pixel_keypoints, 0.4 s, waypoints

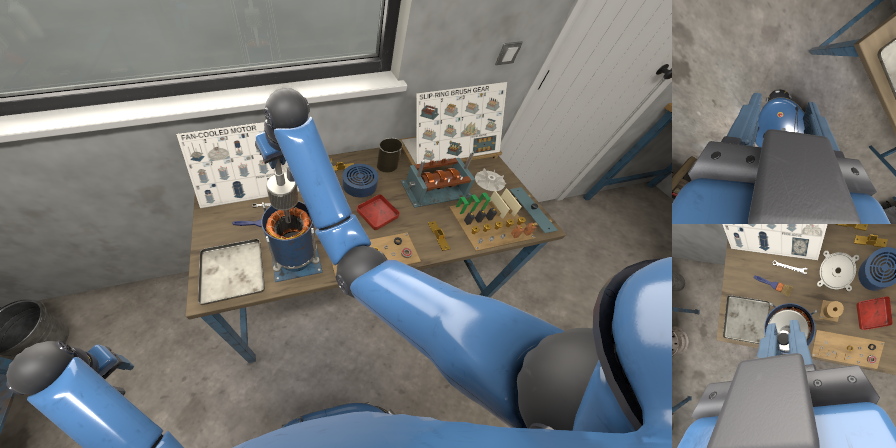R -147 -159 730, -27 18 94, 84 -43 33, 17. L -498 342 656, -14 52 84, 58 -64 49, 58. Base. Head -13 53. Camera 952, 0 -60 -80

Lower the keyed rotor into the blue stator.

R448399552439428548446423541 L244723495292707496259754496 B500500500 E501500
